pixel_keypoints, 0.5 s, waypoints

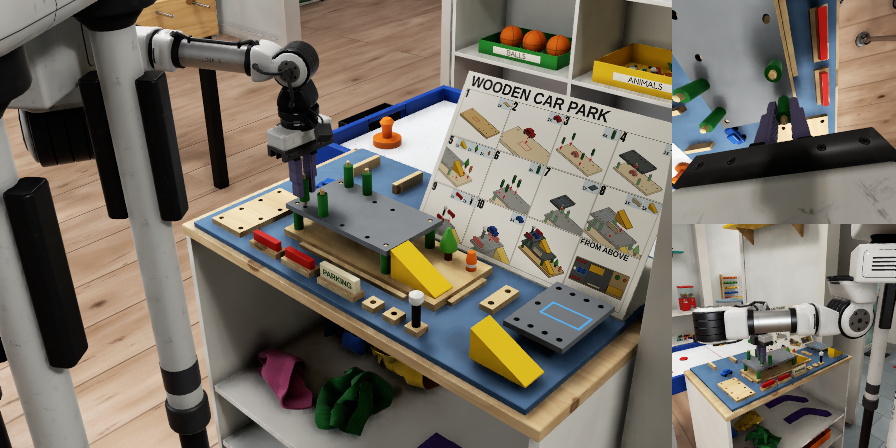R -56 -65 1431, 4 87 49, -72 36 -59, 17. Base. Camera 757, -4 -87 -49

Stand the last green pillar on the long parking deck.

R463358504472450501464455507
